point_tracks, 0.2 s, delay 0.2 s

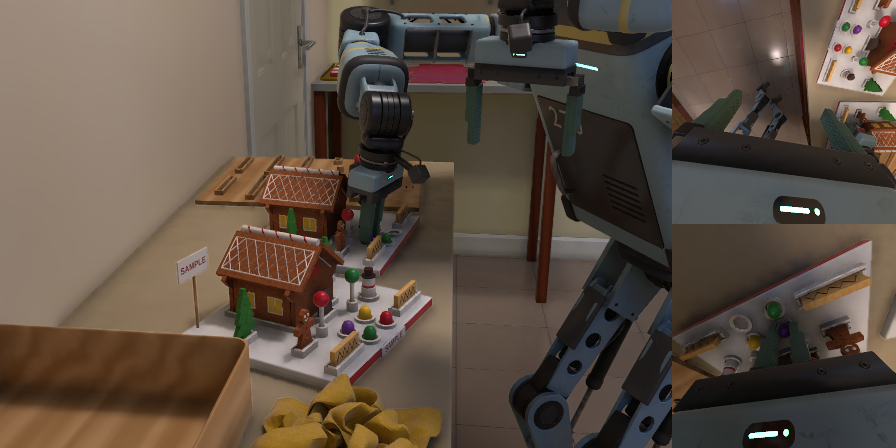R 56 14 1339, -11 91 40, -50 30 -81, 16. L 227 -105 979, 1 94 34, -85 -17 50, 110. Base. Camera 501, -1 -94 -34
0: (377.1, 164.5, 1.292)
1: (373.1, 227.9, 1.354)
2: (363.0, 234.5, 1.325)
10: (525.8, 39.5, 0.938)
11: (469.7, 132.5, 1.011)
12: (571.4, 144.7, 0.946)
base: (0.000, 0.000, 0.000)

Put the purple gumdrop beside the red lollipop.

0: (377.1, 164.5, 1.292)
1: (375.2, 226.6, 1.360)
2: (360.9, 235.9, 1.319)
10: (525.8, 39.5, 0.938)
11: (469.6, 132.4, 1.011)
12: (571.4, 144.7, 0.946)
